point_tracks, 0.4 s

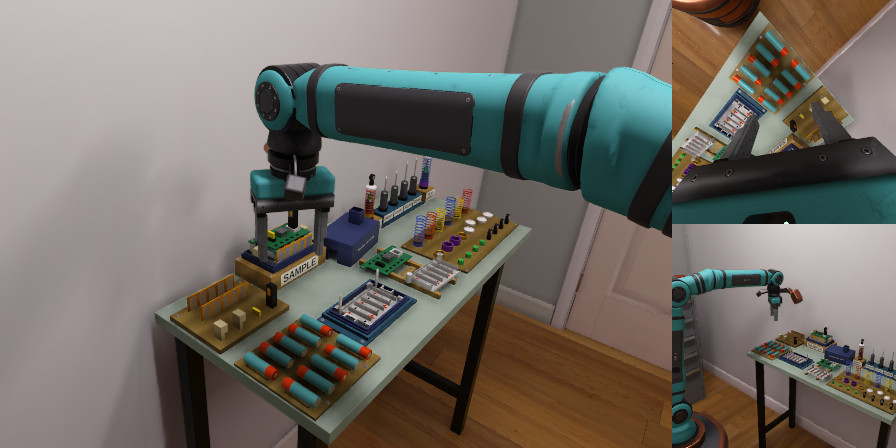R -67 37 730, -6 90 44, -94 9 -32, 74. Camera 1348, 6 -89 -45
0: (291.9, 172.2, 0.677)
1: (320.0, 244.5, 0.745)
2: (258.8, 251.4, 0.714)

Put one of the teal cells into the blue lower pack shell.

0: (328.0, 234.9, 0.712)
1: (352.8, 309.4, 0.754)
2: (295.6, 296.4, 0.775)
